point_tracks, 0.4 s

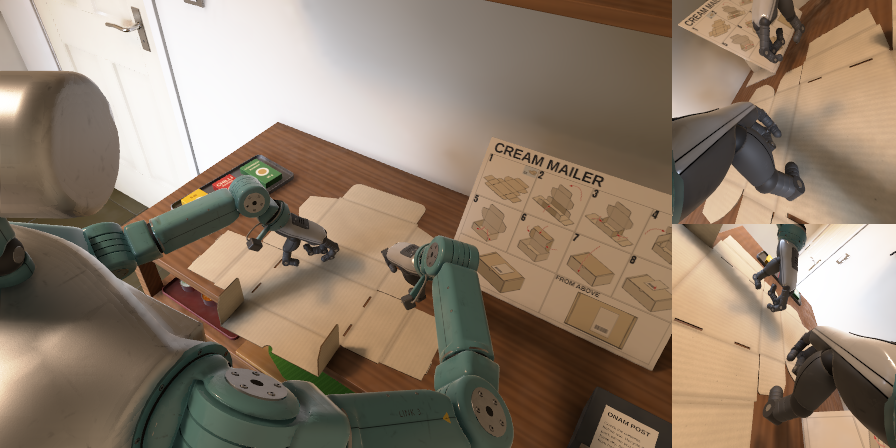R 134 118 1039, 9 62 78, -52 -64 57, 30, tips 16 16 107, 16 78 108, 6 44 74. L -55 87 1135, 3 74 67, -99 13 -10, 29, tips 16 -16 107, 16 -77 108, 6 -44 74. Base. Camera 847, -3 -74 -68
0: (403.2, 247.1, 0.946)
1: (409.8, 291.1, 1.025)
2: (395.0, 273.4, 1.053)
3: (0.016, 0.016, 0.107)
4: (0.016, 0.078, 0.108)
5: (0.006, 0.044, 0.074)
10: (305.6, 221.9, 1.054)
11: (298.4, 264.3, 1.132)
12: (320.7, 261.2, 1.137)
13: (0.016, -0.016, 0.107)
14: (0.016, -0.077, 0.108)
15: (0.006, -0.044, 0.074)
base: (0.000, 0.000, 0.000)

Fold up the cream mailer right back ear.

0: (413.1, 248.6, 0.988)
1: (419.2, 290.4, 1.068)
2: (404.7, 273.5, 1.096)
3: (0.016, 0.015, 0.106)
10: (305.4, 221.7, 1.054)
11: (298.2, 264.0, 1.133)
12: (320.7, 260.8, 1.137)
14: (0.015, -0.078, 0.108)
